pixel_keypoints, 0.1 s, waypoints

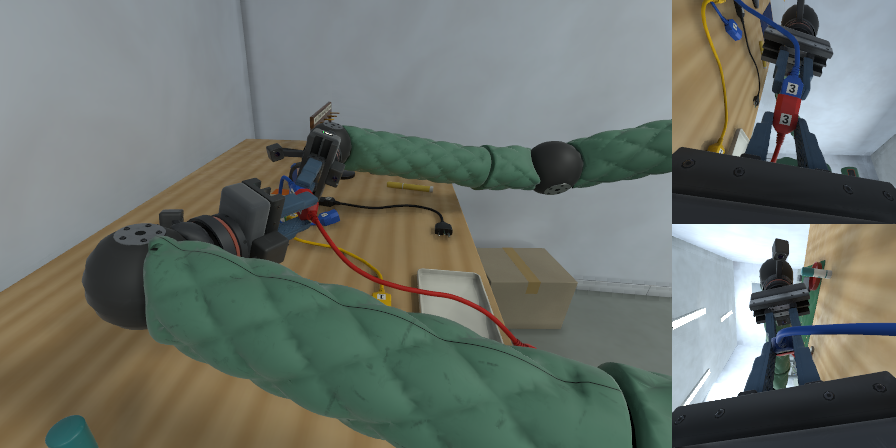R -49 -47 507, -17 50 -85, -31 79 53, 23. L -43 -16 460, 57 -29 77, 28 -81 -51, 27. Camera 351, -1 -89 -46

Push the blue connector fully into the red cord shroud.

R479404501465438514461456490 L394524509468469522465489492
